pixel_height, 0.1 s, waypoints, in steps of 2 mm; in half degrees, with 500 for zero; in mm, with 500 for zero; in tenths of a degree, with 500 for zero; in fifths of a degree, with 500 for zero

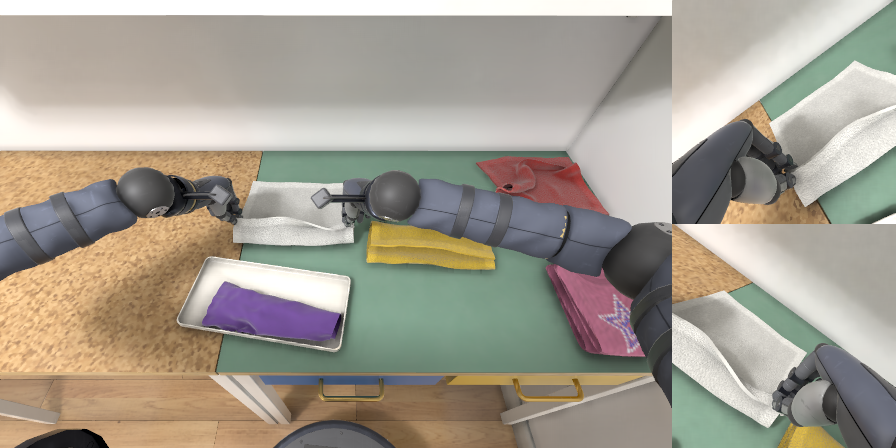R 24 527 425, -16 99 3, -14 -5 99, 0, tips 14 42 125, 19 50 125, 4 52 126, -13 47 122, -28 49 109. L -215 528 432, 16 99 2, -14 5 -99, 0, tips 15 -42 124, 24 -53 126, 4 -45 124, -13 -47 122, -28 -49 109. Base. Head 5 52. Camera 1401, 0 79 62, 100 0 0

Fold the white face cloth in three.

R346212432496500499500t503522490i501487494m500494497r500500500l500500500 L236210431496499501500t502480491i496515494m501502499r500499500l500499500 B500500500 E497498
